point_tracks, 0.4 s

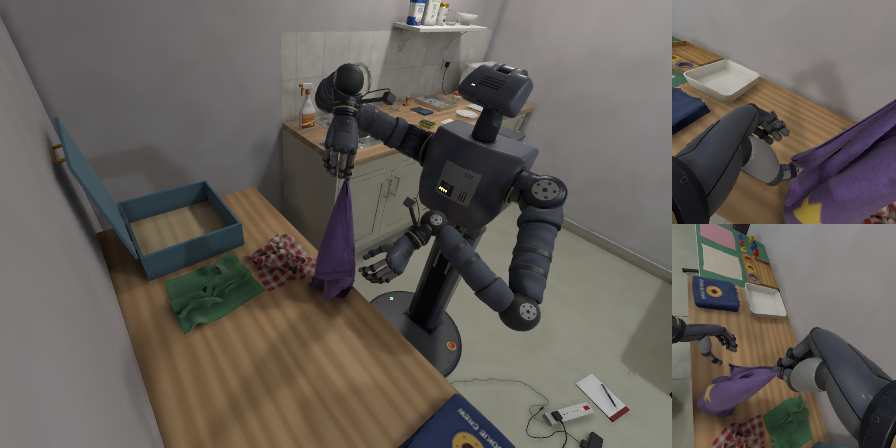R 23 -125 797, -9 78 62, -4 62 -79, 0, tips 14 48 123, 22 50 126, 5 47 125, -13 47 122, -28 49 109. L 84 111 893, -82 33 47, 21 -59 78, 41, tips 15 -19 124, 21 -75 126, 4 -75 126, -12 -76 122, -28 -78 109. Base. Camera 1690, 9 -78 -62
0: (350.0, 126.7, 0.722)
1: (344.4, 171.1, 0.804)
2: (344.2, 175.1, 0.789)
3: (0.014, 0.048, 0.123)
4: (0.022, 0.050, 0.126)
5: (0.005, 0.047, 0.125)
6: (-0.013, 0.047, 0.122)
7: (-0.028, 0.049, 0.109)
10: (404.2, 250.4, 0.837)
11: (366.2, 255.3, 0.917)
12: (363.3, 270.4, 0.869)
13: (0.015, -0.019, 0.124)
14: (0.021, -0.075, 0.126)
15: (0.004, -0.075, 0.126)
16: (-0.012, -0.076, 0.122)
17: (-0.028, -0.078, 0.109)
base: (0.000, 0.000, 0.000)

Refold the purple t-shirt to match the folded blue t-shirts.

0: (350.0, 126.6, 0.722)
1: (344.4, 171.0, 0.804)
2: (344.3, 175.0, 0.788)
3: (0.021, 0.085, 0.098)
4: (0.018, 0.025, 0.112)
5: (0.005, 0.035, 0.118)
6: (-0.013, 0.048, 0.122)
7: (-0.028, 0.050, 0.109)
10: (400.5, 251.7, 0.842)
11: (363.1, 256.5, 0.922)
12: (360.0, 271.5, 0.874)
13: (0.015, -0.018, 0.124)
16: (-0.012, -0.075, 0.122)
17: (-0.027, -0.078, 0.109)
